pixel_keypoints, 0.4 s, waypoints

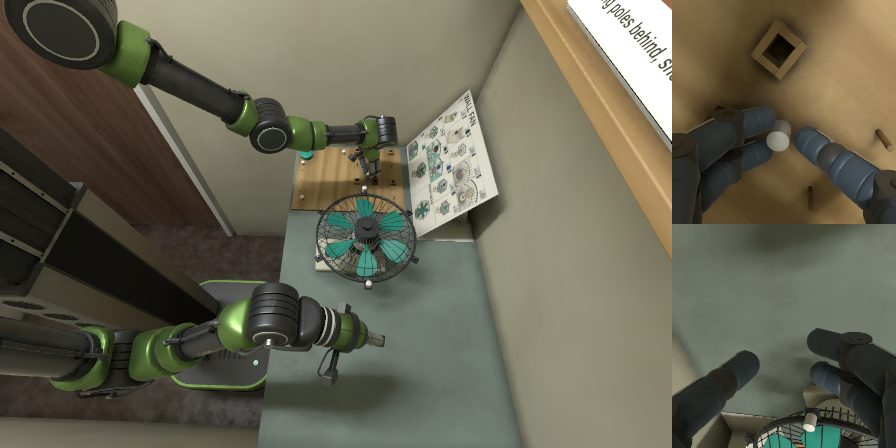R 47 232 607, 34 43 84, -93 -1 38, 30, tips 0 -24 146, 12 23 147, -12 23 147. L 117 -189 1101, 5 57 82, -52 -69 51, 12, tips 0 15 145, 12 -14 147, -12 -14 146. Base. Camera 877, 0 -51 -86

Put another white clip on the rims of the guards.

R503658500i500500500m500500500 L532384500529419497532425502t500496500i500507500m500506500 B500500500
